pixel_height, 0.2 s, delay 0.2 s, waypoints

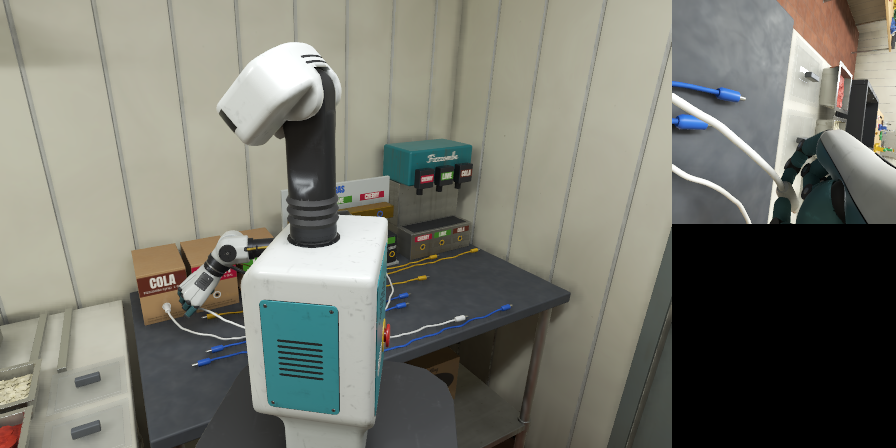R -400 636 1029, -51 77 40, -35 24 -90, 3, tips 18 34 106, 20 59 108, 6 45 63, -10 43 56, -22 42 51. Base. Camera 753, 0 35 94, 100 0 0

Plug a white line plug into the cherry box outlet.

R200302109495537501497t502514493i502484489m500499501r500500500l500500500 B500500500
